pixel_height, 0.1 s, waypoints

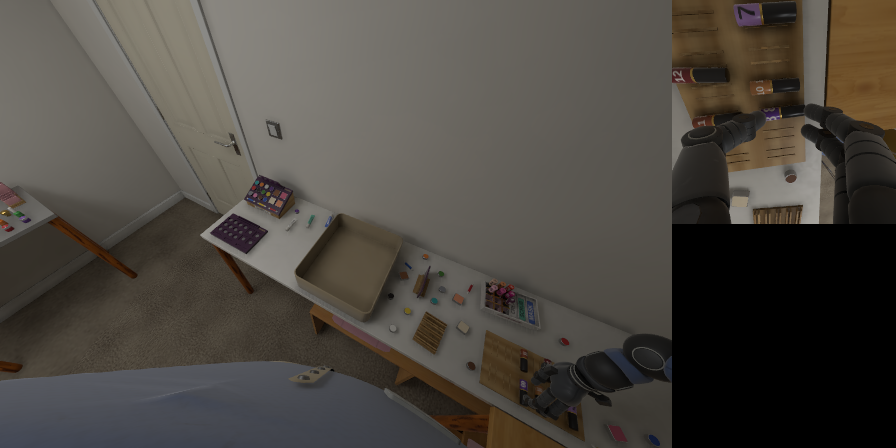R 636 899 60, -4 100 -9, -62 -9 -78, 48, tips 0 -35 176, 15 35 178, -15 35 178. Base. Camera 968, 0 76 65, 100 1 0

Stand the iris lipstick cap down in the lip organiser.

R535388073482526505479t500512500i500488500m500488500 B500500500
